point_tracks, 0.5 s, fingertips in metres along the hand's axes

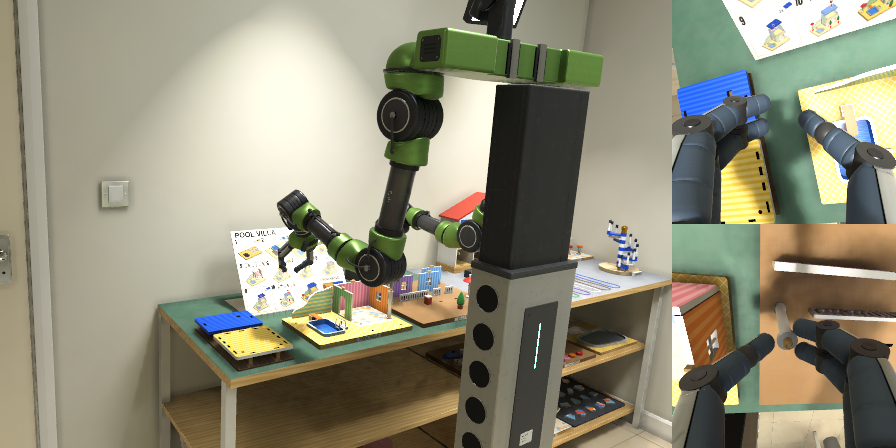R 202 192 2036, 2 97 25, 73 -19 66, 16, tips 0 -17 146, 12 16 147, -12 16 147. L -141 135 1770, -38 76 53, 92 23 32, 24, tips 0 21 145, 12 -20 146, -12 -19 146. Base. Camera 680, 5 -98 -19
0: (391.1, 244.3, 2.006)
1: (387.7, 277.5, 2.024)
2: (394.2, 275.0, 2.047)
3 thumb: (0.000, -0.017, 0.146)
4 index: (0.012, 0.016, 0.147)
5 middle: (-0.012, 0.016, 0.147)
10: (303.2, 237.3, 1.707)
11: (296.5, 267.4, 1.777)
12: (283.3, 264.5, 1.763)
13 thumb: (0.000, 0.021, 0.145)
14 index: (0.012, -0.020, 0.146)
15 middle: (-0.012, -0.019, 0.146)
base: (0.000, 0.000, 0.000)

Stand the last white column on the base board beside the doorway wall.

0: (391.3, 243.9, 2.005)
1: (389.3, 276.5, 2.028)
2: (392.9, 275.1, 2.041)
3 thumb: (0.000, -0.007, 0.143)
4 index: (0.012, 0.009, 0.145)
5 middle: (-0.012, 0.008, 0.145)
10: (303.1, 237.3, 1.707)
11: (296.5, 267.4, 1.777)
12: (283.2, 264.5, 1.763)
13 thumb: (0.000, 0.022, 0.145)
15 middle: (-0.012, -0.020, 0.146)
